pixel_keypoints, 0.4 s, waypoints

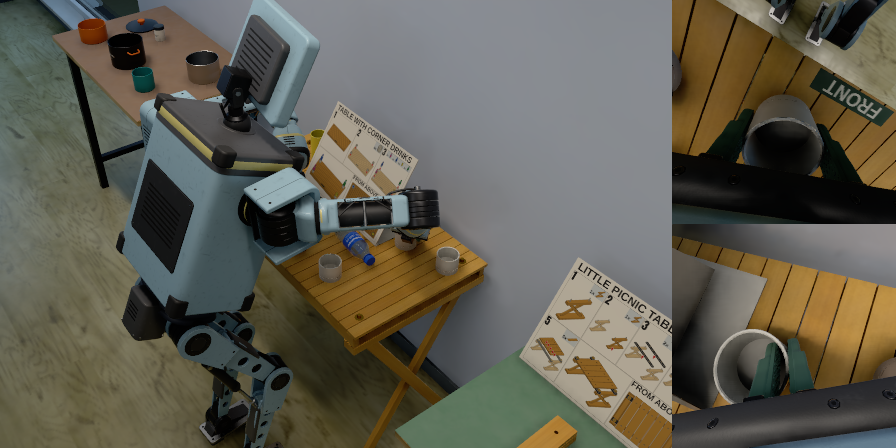R 243 39 2278, 23 30 92, 92 24 -31, 11. L -123 50 2268, 0 79 62, -78 -39 49, 66. Base. Camera 2251, -1 -77 -63

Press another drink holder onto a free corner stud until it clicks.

R569520462564535464571535468 L432418547422472526444475533 B500500500
